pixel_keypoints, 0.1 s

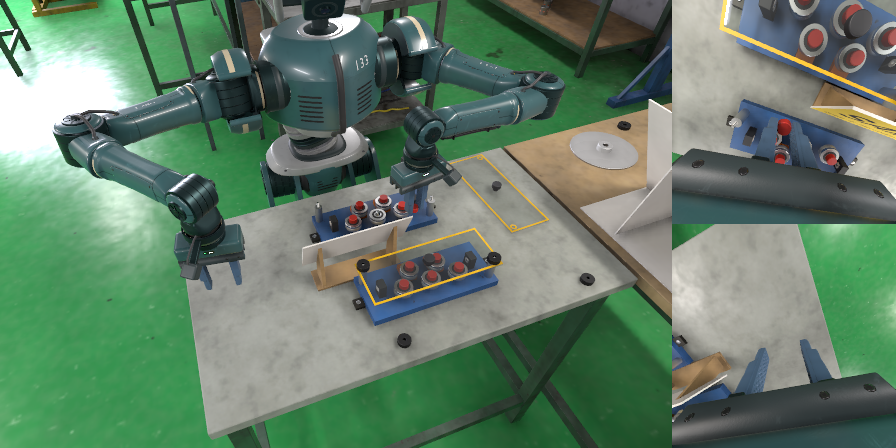R -214 106 831, 4 70 72, -98 15 -9, 45. L 177 -42 989, 4 69 72, -89 36 -29, 19. Base. Camera 1656, -3 -69 -72

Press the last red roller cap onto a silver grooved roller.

R371518500 L558399518550464518561458514
